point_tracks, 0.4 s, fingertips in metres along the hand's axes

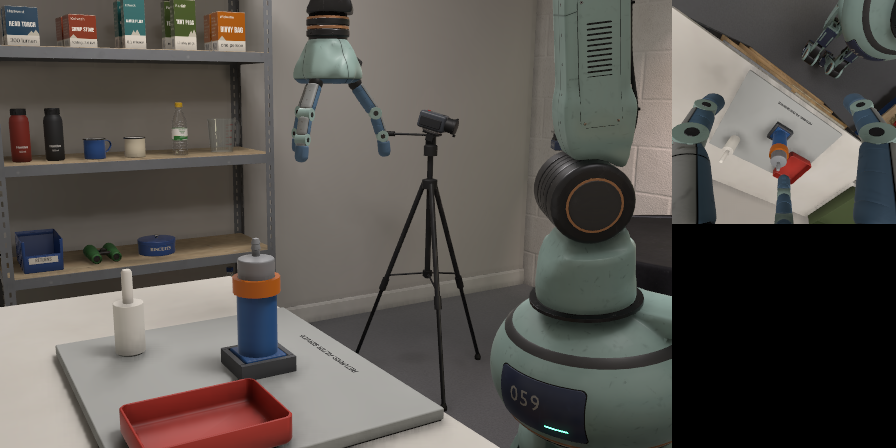R -11 -109 995, 0 98 19, 57 16 -80, 142, tips 0 -80 147, 69 40 147, -69 40 147. Base. Camera 367, 0 -98 -19
0: (327.0, 59.8, 0.972)
1: (296.8, 142.7, 1.060)
2: (361.5, 150.7, 0.930)
3 thumb: (0.000, -0.080, 0.147)
4 index: (0.069, 0.040, 0.147)
5 middle: (-0.069, 0.040, 0.147)
base: (0.000, 0.000, 0.000)

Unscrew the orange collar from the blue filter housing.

0: (311.6, 58.8, 0.940)
1: (313.4, 144.1, 1.028)
2: (312.4, 152.9, 0.900)
3 thumb: (0.000, -0.066, 0.146)
4 index: (0.052, 0.030, 0.147)
5 middle: (-0.052, 0.030, 0.147)
